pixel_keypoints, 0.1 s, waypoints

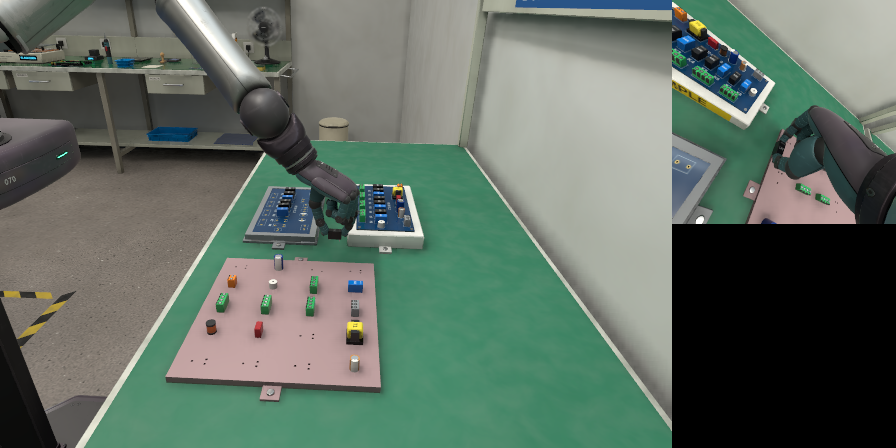R -1 9 791, -2 89 45, 100 4 -5, 10, tips 15 29 124, 15 64 125, 7 44 64, -10 41 57, -22 41 52. Base. Camera 422, 2 -89 -45

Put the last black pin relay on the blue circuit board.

R473394568468484563478484563t501509498i502490497m500501499r500500500l500500500 B500500500
